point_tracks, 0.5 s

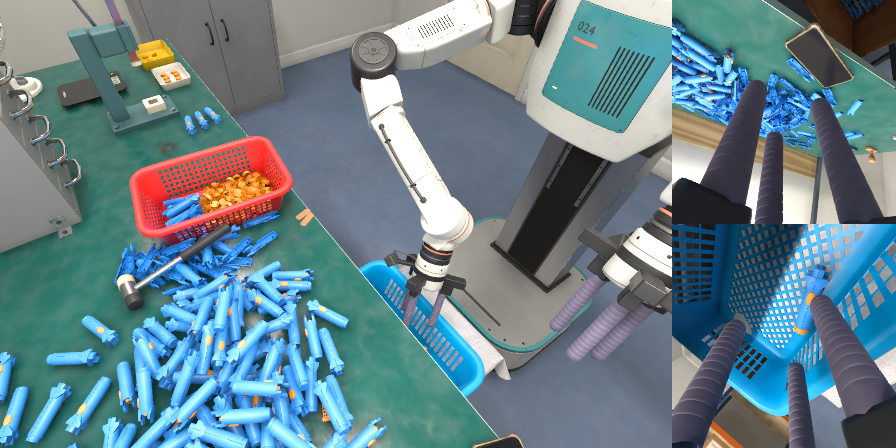R 178 214 842, -19 90 39, -32 -43 84, 65. L 306 150 468, -38 82 43, 91 41 2, 45. Camera 1439, -2 -66 -75
0: (428.2, 271.9, 0.796)
1: (422.9, 329.2, 0.807)
2: (404.1, 305.2, 0.878)
10: (646.8, 268.8, 0.417)
11: (599.6, 351.6, 0.469)
12: (553.3, 330.8, 0.468)

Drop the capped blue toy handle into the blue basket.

0: (439.5, 237.4, 0.727)
1: (433.5, 300.6, 0.738)
2: (412.2, 277.0, 0.809)
10: (647.1, 268.4, 0.417)
11: (599.8, 351.2, 0.469)
12: (553.5, 330.4, 0.468)
